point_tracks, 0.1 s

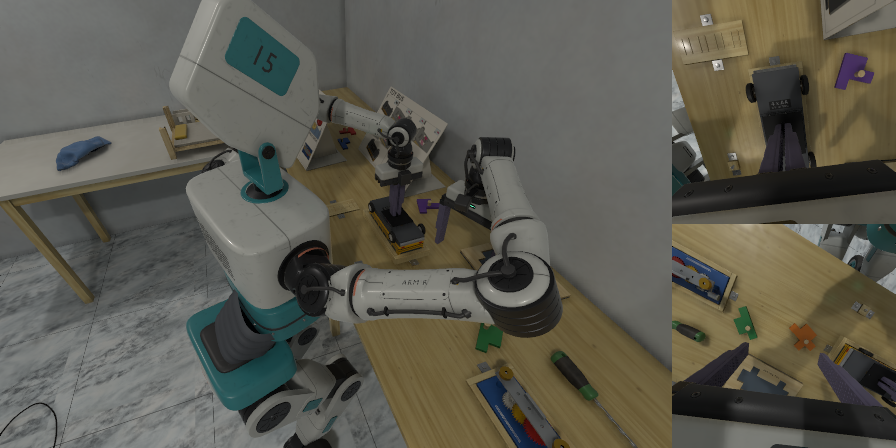R 300 68 785, 4 76 65, -61 -49 62, 128. L 186 -42 1046, 5 76 64, 95 -24 22, 5. Base. Camera 1506, -5 -76 -65
0: (474.2, 212.1, 0.708)
1: (491.1, 270.4, 0.739)
2: (437.5, 235.9, 0.831)
10: (397.3, 176.8, 0.969)
11: (398.1, 208.6, 1.049)
12: (390.8, 210.5, 1.044)
base: (0.000, 0.000, 0.000)

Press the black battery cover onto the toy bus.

0: (474.0, 212.0, 0.708)
1: (491.0, 270.3, 0.739)
2: (437.4, 235.8, 0.831)
10: (397.0, 177.6, 0.971)
11: (397.0, 209.5, 1.051)
12: (391.2, 210.9, 1.046)
